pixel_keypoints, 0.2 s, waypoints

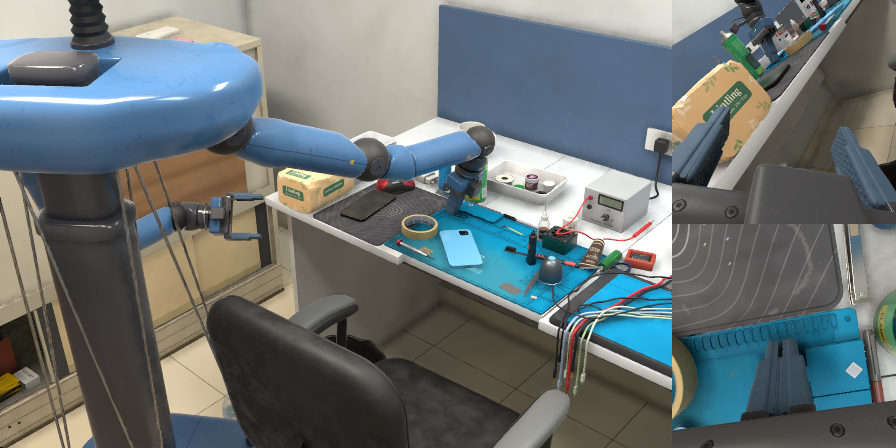R 301 -41 2109, -19 71 68, 71 -38 60, 2. L -206 -19 2136, 99 0 -13, -3 98 -18, 94. Base. Camera 1774, -4 -87 -49

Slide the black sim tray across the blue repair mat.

R630424499613479497620473500 L377487500 B500500500
